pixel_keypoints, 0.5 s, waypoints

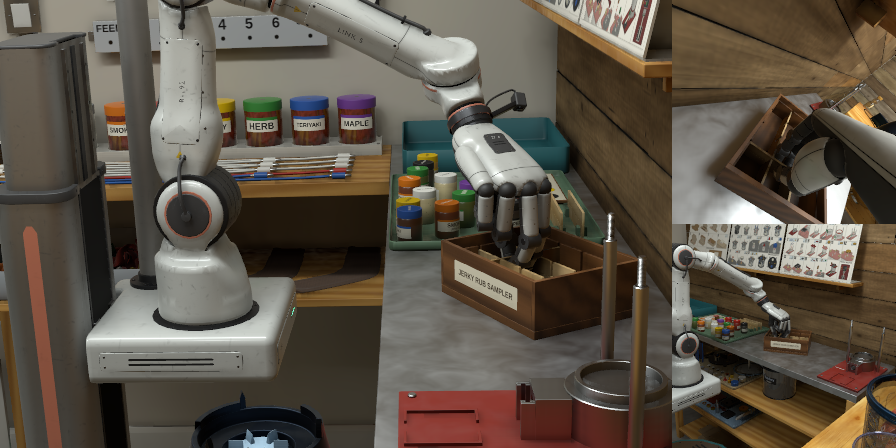R 255 48 1509, 4 97 24, 45 20 -87, 0, tips 21 56 176, 33 76 177, 8 75 177, -15 61 79, -31 59 72. Base. Camera 509, -4 -96 -26

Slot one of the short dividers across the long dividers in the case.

R678414498672535500683541497t500496500i500504500m500504500r500500500l501500500 B500500500
